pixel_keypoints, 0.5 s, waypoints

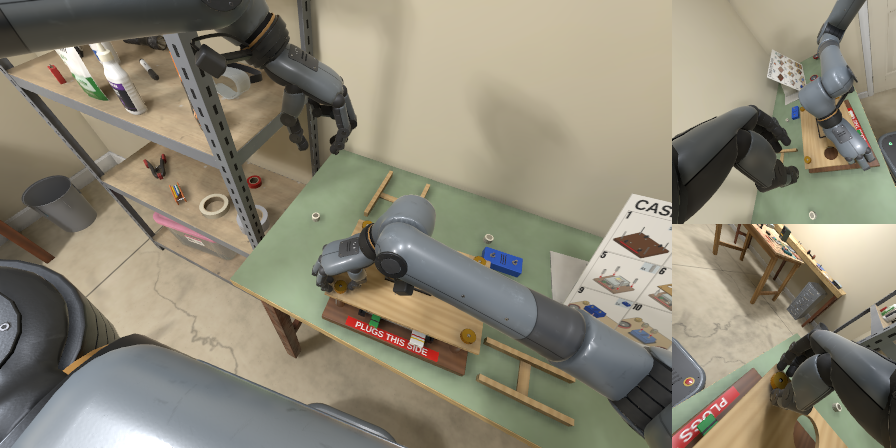R 9 122 608, 2 60 80, -99 -7 8, 29, tips 17 24 123, 26 70 125, 6 70 124, -13 40 66. L -26 -127 465, 0 60 80, -100 0 0, 32, tips 17 -22 123, 26 -71 125, 6 -71 125, -13 -40 66. Base. Camera 1493, 0 -60 -80

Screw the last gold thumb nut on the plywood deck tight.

R503544505513579524493602483t500500500i500500500m500501500r500500500 L477257500466376500497376500t500501500i500500500m500500500r500500500 B500500500
